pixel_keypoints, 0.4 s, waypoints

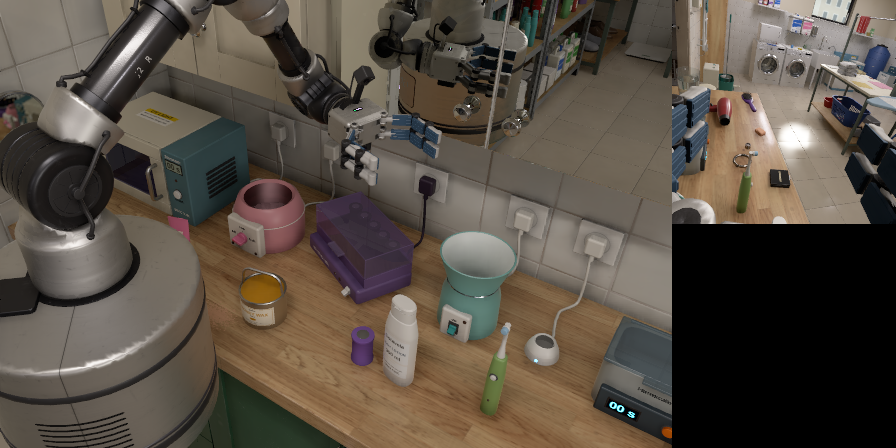R 113 -102 977, 60 53 -60, -80 37 -47, 120. Camera 924, 0 -80 -60

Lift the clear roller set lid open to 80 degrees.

R520352502599381506534428507
